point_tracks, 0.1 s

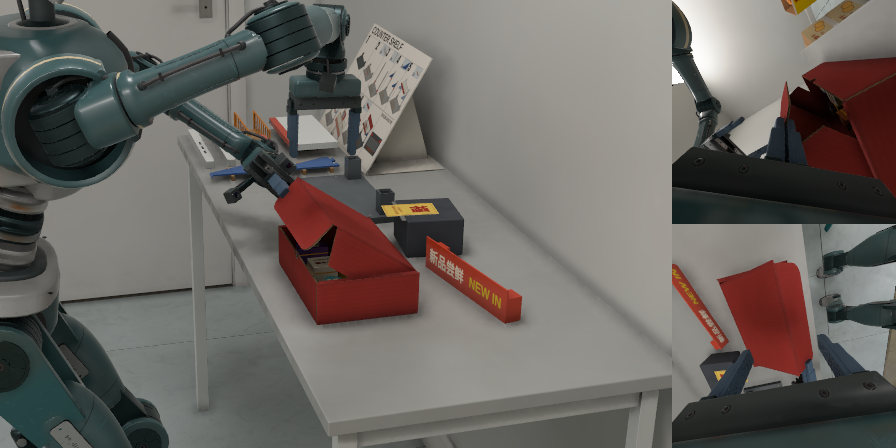R -22 -126 1870, -4 93 35, -96 6 -27, 90. L -91 -55 2006, 28 35 -90, 67 60 44, 2. Base. Camera 1594, 1 -93 -36
0: (324.4, 76.8, 1.827)
1: (353.2, 145.9, 1.884)
2: (289.8, 148.7, 1.855)
10: (269.2, 171.8, 2.113)
11: (288.5, 196.0, 2.010)
12: (280.1, 188.6, 2.001)
base: (0.000, 0.000, 0.000)

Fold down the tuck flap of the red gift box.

0: (323.6, 98.9, 1.840)
1: (352.3, 166.9, 1.897)
2: (289.3, 170.0, 1.868)
10: (269.1, 171.7, 2.113)
11: (288.1, 195.8, 2.010)
12: (280.3, 189.0, 2.001)
